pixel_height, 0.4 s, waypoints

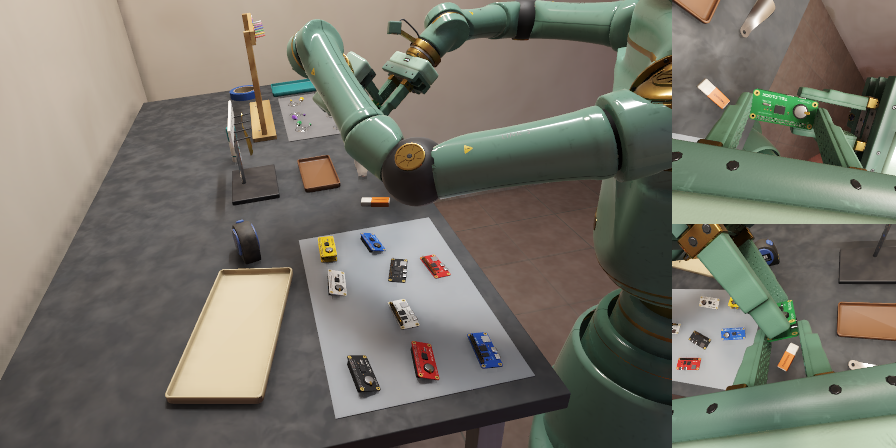R 56 337 957, -70 62 -36, -45 0 89, 29. L 25 332 937, 36 74 57, 70 -62 35, 64. Camera 537, -5 53 85, 100 9 0

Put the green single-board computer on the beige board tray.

R378108201500500500490 L362110206500500500490
